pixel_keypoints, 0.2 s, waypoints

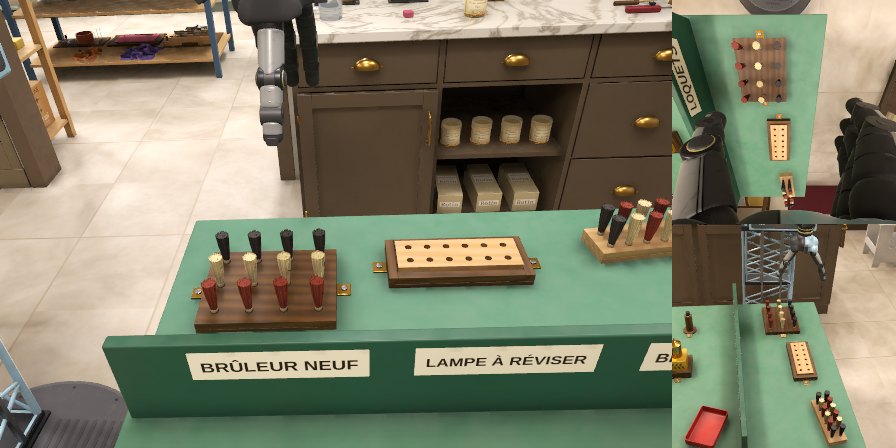R -71 -170 728, 3 81 59, 6 -59 81, 152, tips 0 -92 176, 30 90 178, 0 90 178, -30 90 178. Base. Camera 574, -4 -81 -59

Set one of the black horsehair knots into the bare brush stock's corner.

R436167499435350499453272499 B510500501
